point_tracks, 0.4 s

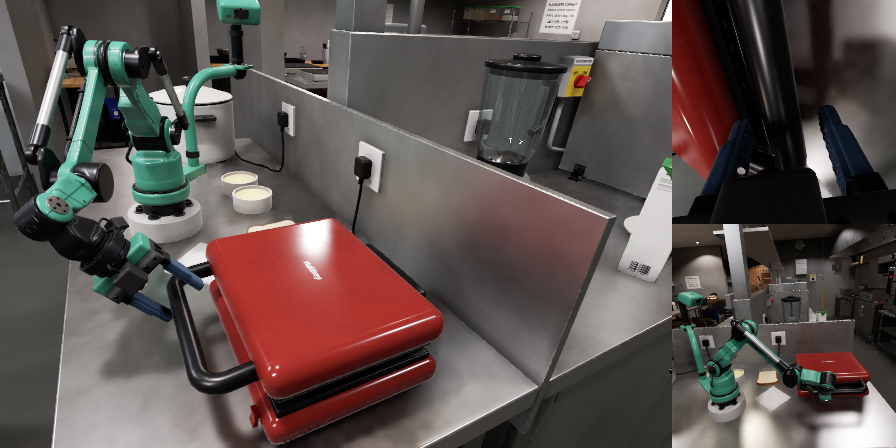R -208 96 530, 56 58 60, -70 71 -4, 47. Camera 421, 5 -89 -45
0: (94.6, 246.5, 0.459)
1: (195.6, 277.6, 0.532)
2: (159.4, 314.1, 0.529)

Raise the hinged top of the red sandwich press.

0: (97.1, 257.6, 0.465)
1: (193.9, 287.7, 0.536)
2: (174.7, 310.3, 0.537)
